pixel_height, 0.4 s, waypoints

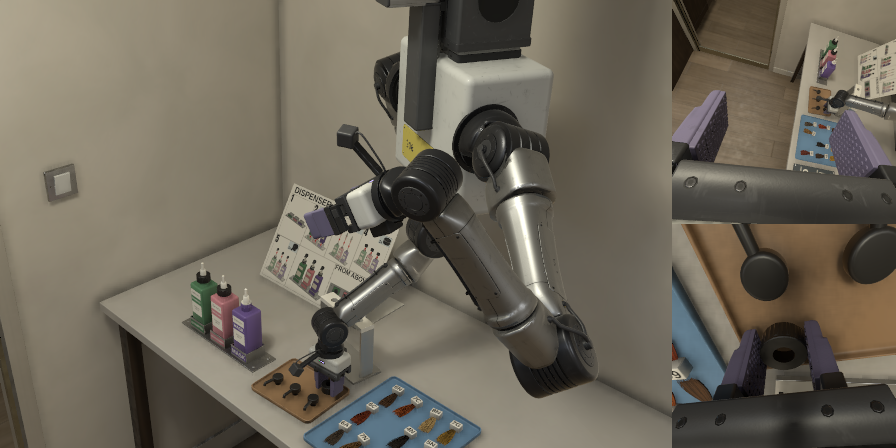R -3 1286 1596, 0 100 0, -75 0 66, 37. L 11 534 1059, -65 51 57, 64 -3 76, 94. Base. Camera 1313, 0 46 89, 100 -1 0

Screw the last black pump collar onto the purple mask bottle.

R323366076500445500495 L339210779 B500500500
